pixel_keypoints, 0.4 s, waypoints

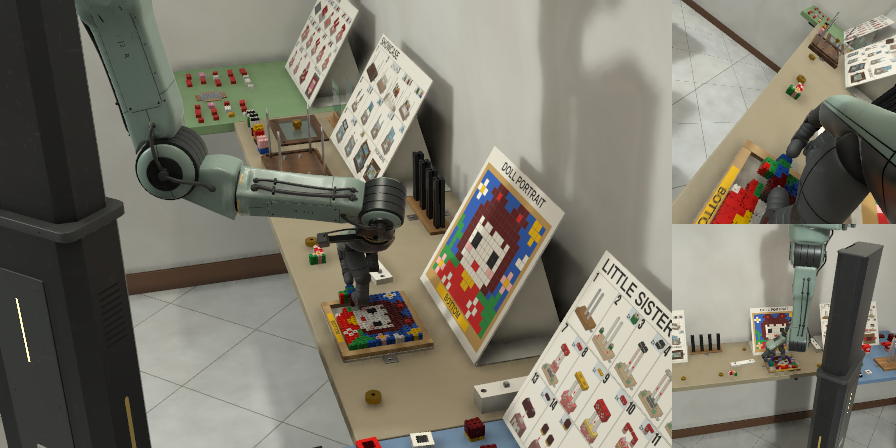R 33 124 1840, 2 90 44, -22 -43 88, 25, tips 22 26 129, 22 86 130, 8 54 76, -13 51 67. Base. Camera 940, -5 -90 -43

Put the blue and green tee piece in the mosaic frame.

R518514500520610504517597496t500506498i501494498m500500500r500500500 B500500500
